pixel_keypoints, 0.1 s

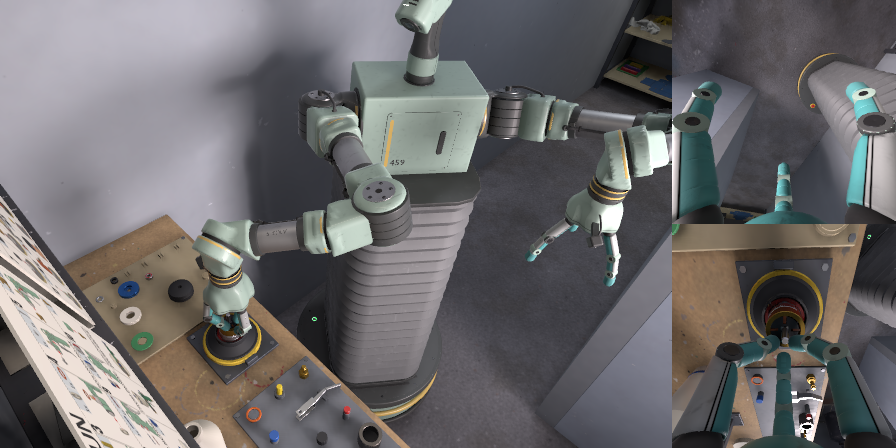R -209 204 983, -6 72 69, 97 -12 20, 13, tips 0 -14 147, 13 7 146, -13 7 146. L 458 56 939, -5 72 70, -99 5 -13, 142, tips 0 82 147, 71 -41 147, -71 -41 147. Base. Camera 929, 5 -72 -69

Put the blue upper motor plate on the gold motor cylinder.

R392590497389647497406643497i500500500m500500500 L758473500693545500770537500 B500500500
